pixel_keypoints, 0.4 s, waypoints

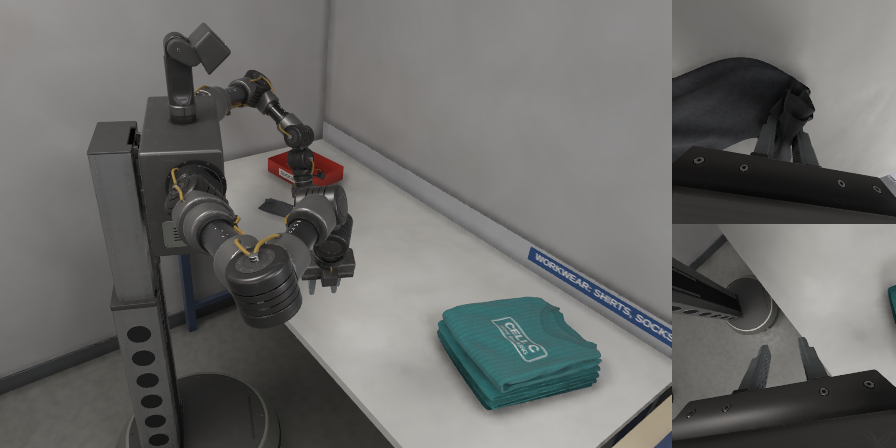R -30 143 1222, -12 61 78, 98 -5 18, 39. L -98 -25 1923, 11 96 27, 50 18 -85, 21. Base. Camera 1046, 6 -84 -53

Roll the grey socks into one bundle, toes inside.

R491549500 L461438519472486506468487502 B500500500
